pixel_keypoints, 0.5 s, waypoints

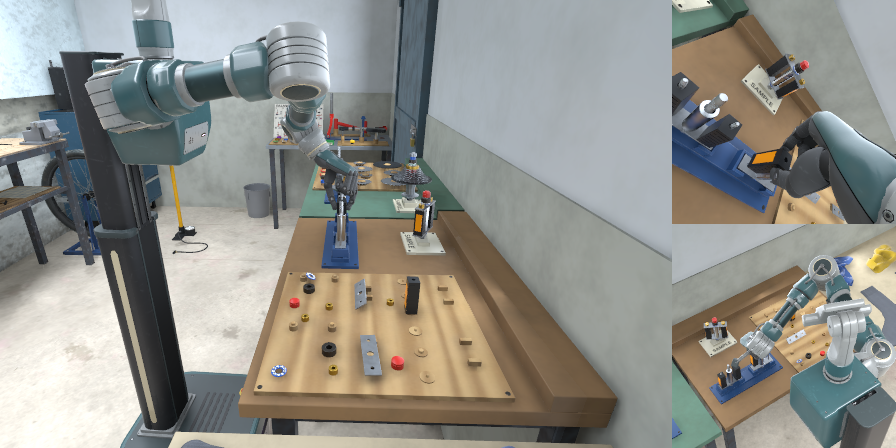R 15 -49 962, -1 99 13, 100 1 -3, 9, tips 15 30 124, 15 63 125, 6 44 63, -10 42 56, -22 42 51. Base. Camera 440, 1 -92 -38

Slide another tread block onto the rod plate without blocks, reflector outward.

R505410507501482507508482508t502519494i503481493m500500500r500500500l501500500 B500500500
